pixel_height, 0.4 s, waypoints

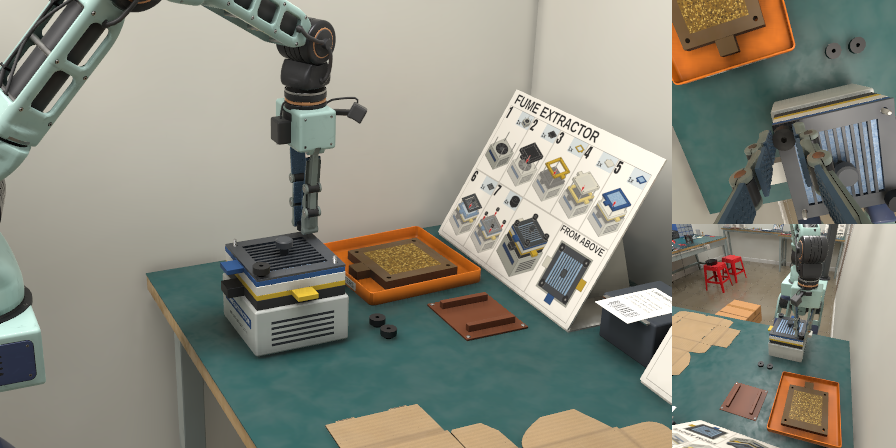R -42 649 1592, -1 100 0, 43 0 -90, 23. Base. Camera 806, 0 38 92, 100 -1 0

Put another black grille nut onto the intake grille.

R304217156500546500494 B500500500
